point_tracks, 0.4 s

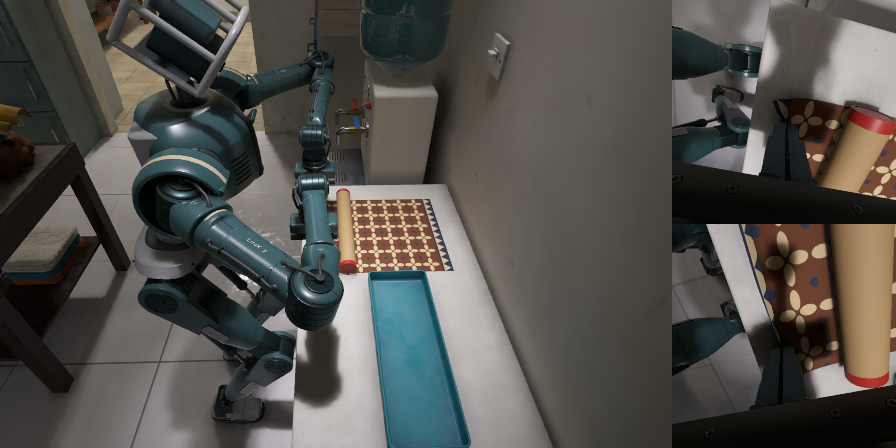R -52 79 1011, -1 76 65, 100 -1 2, 2. L -58 -69 1182, 1 75 66, 100 -3 2, 2. Base. Camera 752, 0 -76 -66
0: (312.8, 217.6, 0.934)
1: (310.0, 254.2, 1.011)
2: (318.5, 254.2, 1.011)
10: (313.7, 165.3, 1.103)
11: (319.0, 199.7, 1.182)
12: (311.7, 199.9, 1.182)
base: (0.000, 0.000, 0.000)

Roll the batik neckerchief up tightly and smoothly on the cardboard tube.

0: (327.9, 207.1, 0.915)
1: (324.1, 245.3, 0.992)
2: (332.2, 245.3, 0.992)
10: (326.6, 155.6, 1.085)
11: (330.8, 191.2, 1.164)
12: (323.9, 191.3, 1.163)
